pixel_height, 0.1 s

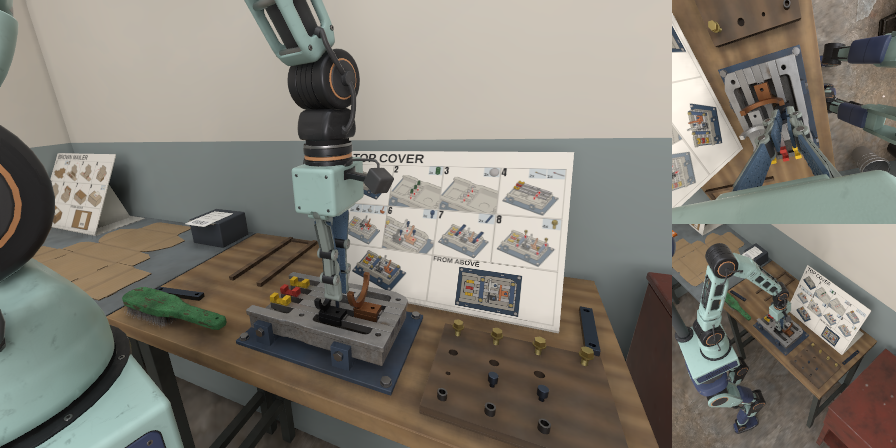R -15 258 449, -1 100 0, -45 0 -89, 10. Base. Camera 360, -2 34 94, 100 6 0

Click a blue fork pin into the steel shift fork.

R335286097500500500490 B500500500
